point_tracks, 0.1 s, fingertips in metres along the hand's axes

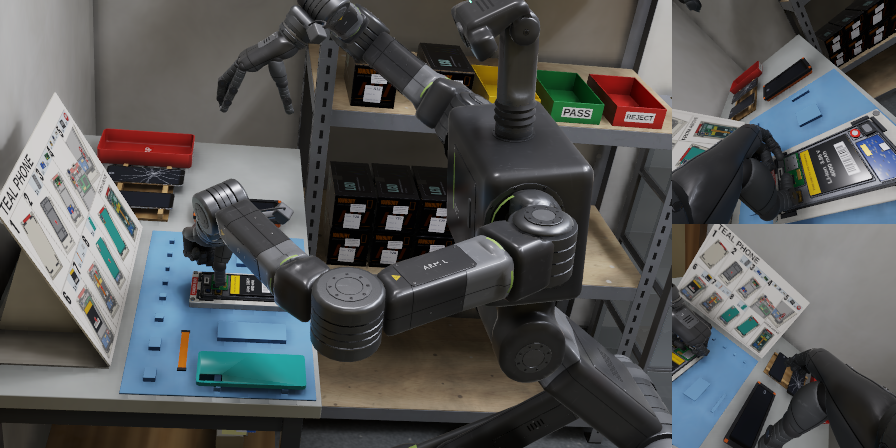R -143 -212 1656, -10 87 48, -99 -4 -15, 96, tips 15 -12 123, 21 106 124, 4 106 125, -13 107 122, -28 104 102. L -205 91 1568, -10 87 49, 26 50 -83, 9, tips 18 -30 107, 17 -65 108, 6 -44 74, -10 -40 66, -22 -39 60. Base. Camera 886, 11 -87 -48
0: (260.0, 41.2, 1.598)
1: (287.8, 107.1, 1.665)
2: (223.5, 103.6, 1.648)
3 thumb: (0.015, -0.012, 0.123)
4 index: (0.021, 0.106, 0.124)
5 middle: (0.004, 0.106, 0.125)
6 ring: (-0.013, 0.107, 0.122)
7 little: (-0.028, 0.104, 0.102)
10: (217.8, 214.8, 1.510)
11: (216.2, 280.7, 1.556)
12: (213.5, 271.3, 1.580)
13 thumb: (0.018, -0.030, 0.107)
14 index: (0.017, -0.065, 0.108)
15 middle: (0.006, -0.044, 0.074)
16 ring: (-0.010, -0.040, 0.066)
17 little: (-0.022, -0.039, 0.060)
base: (0.000, 0.000, 0.000)

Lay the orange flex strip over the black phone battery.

0: (259.6, 41.4, 1.598)
1: (287.5, 107.3, 1.665)
2: (223.2, 103.9, 1.648)
10: (214.4, 219.4, 1.495)
11: (214.1, 285.4, 1.543)
12: (209.1, 276.7, 1.564)
13 thumb: (0.017, -0.030, 0.106)
14 index: (0.017, -0.063, 0.108)
17 little: (-0.021, -0.039, 0.060)
